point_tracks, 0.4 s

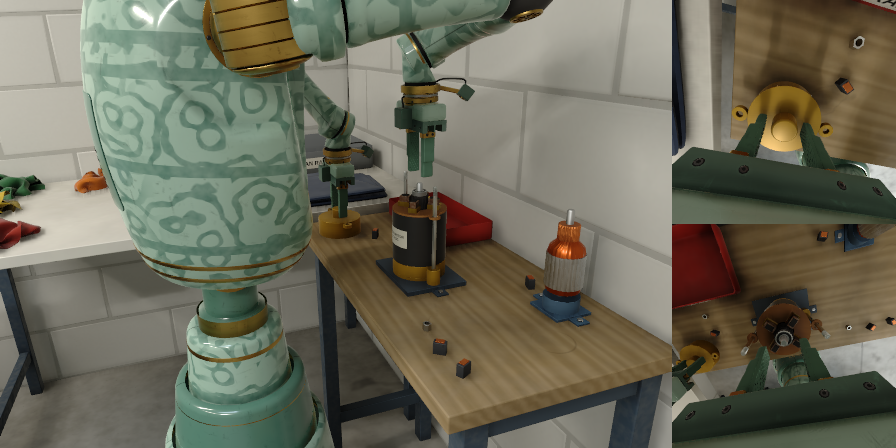R 158 -106 977, 5 94 33, 31 30 -90, 43. L 8 -37 1284, 3 94 34, 30 31 -90, 48. Base. Camera 1243, -4 -94 -34
0: (419.3, 101.2, 0.937)
1: (411.4, 163.0, 1.005)
2: (426.9, 169.9, 0.948)
10: (336.8, 160.4, 1.243)
11: (342.6, 212.1, 1.253)
12: (334.3, 204.2, 1.314)
base: (0.000, 0.000, 0.000)

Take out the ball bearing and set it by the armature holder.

0: (419.0, 115.2, 0.945)
1: (411.2, 175.5, 1.014)
2: (426.5, 183.1, 0.957)
10: (336.9, 147.7, 1.231)
11: (342.3, 200.1, 1.241)
12: (334.8, 192.6, 1.302)
